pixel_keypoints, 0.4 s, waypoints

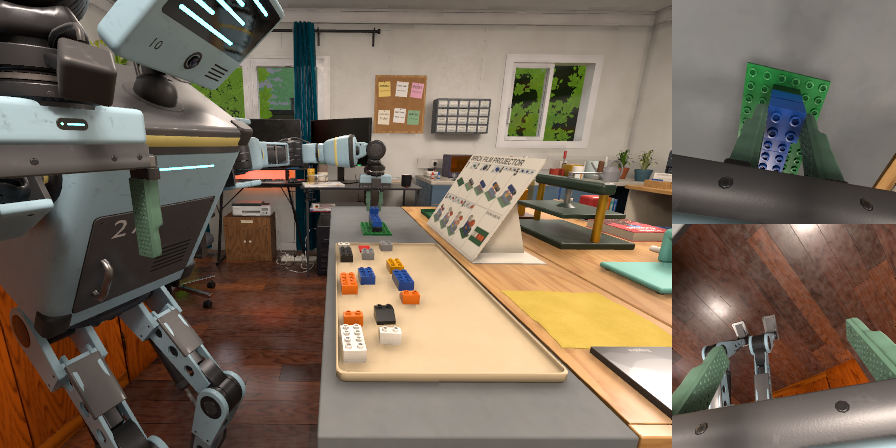R -204 32 258, -1 97 25, -41 22 -89, 110. L 139 -60 1195, -1 97 24, 100 1 1, 30. Base. Camera 1097, 1 -97 -24

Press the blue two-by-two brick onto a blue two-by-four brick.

R214321499 L538427500539476500534475500 B500500500
